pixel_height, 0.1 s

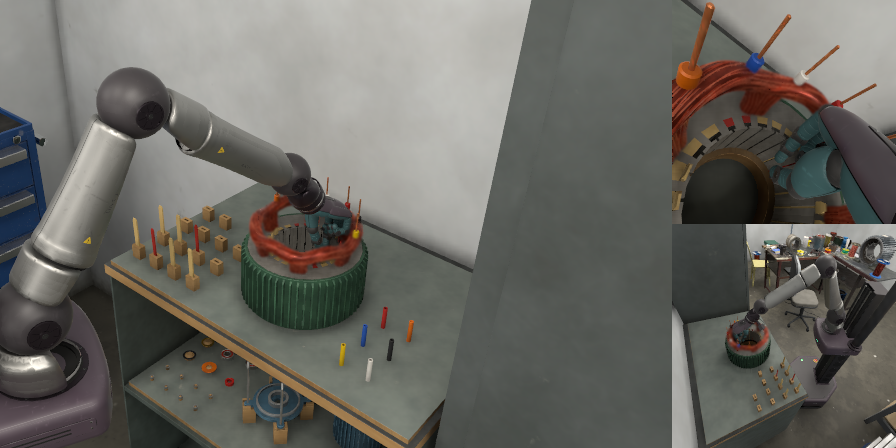R 34 827 1228, 4 100 -1, 65 -2 76, 0, tips 15 38 124, 16 57 126, 6 43 75, -10 40 66, -21 39 60. Base. Camera 951, 4 54 84, 100 -7 0

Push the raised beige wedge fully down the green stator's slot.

R321227161499500502501t500500500i500500499m500500501r500500500l500500500 B500500500
